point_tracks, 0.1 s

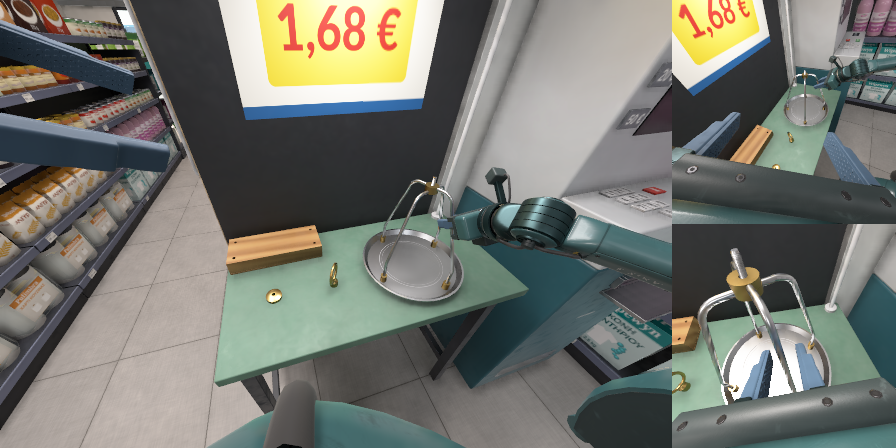R 275 -6 539, -14 -2 99, 96 -25 13, 31. L -173 -93 187, 60 -5 80, 57 72 -39, 110. Base. Camera 528, 0 -79 -61
0: (490.4, 221.0, 0.420)
1: (439.8, 223.0, 0.536)
2: (458.7, 217.7, 0.542)
10: (-264.9, 9.3, 0.091)
11: (148.1, 159.2, 0.162)
12: (113.5, 74.9, 0.212)
base: (0.000, 0.000, 0.000)

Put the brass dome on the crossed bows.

0: (497.9, 221.1, 0.402)
1: (443.6, 223.3, 0.517)
2: (463.0, 217.7, 0.524)
10: (-265.5, 9.6, 0.091)
11: (147.9, 159.4, 0.162)
12: (113.3, 75.0, 0.212)
